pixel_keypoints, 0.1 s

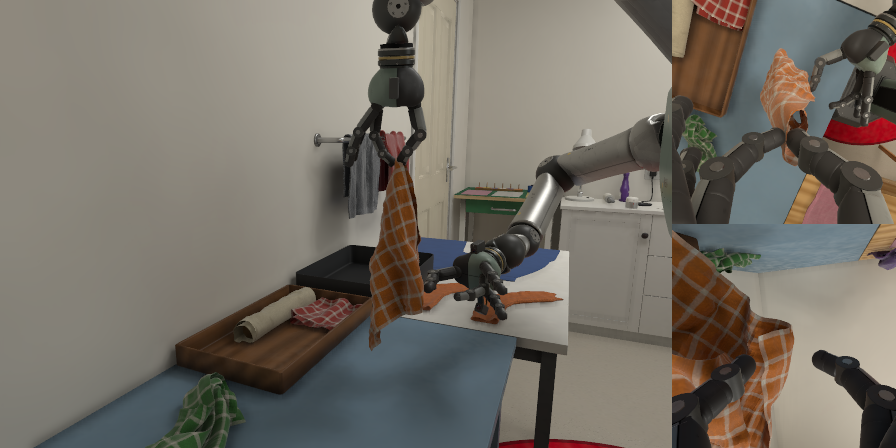R 197 120 842, -70 26 -66, 70 13 -70, 45, tips 0 -32 145, 23 102 129, 0 31 147, -23 102 129. L 103 -117 809, 3 95 32, 98 3 -19, 0, tips 0 11 146, 23 -78 145, 0 -6 147, -23 -77 145. Camera 448, 0 -98 -19

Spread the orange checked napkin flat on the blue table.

R641568498591593500625606496t500500500i500500500m500500500r500500500 L559290500t500488495i500500500m500518491r500500500
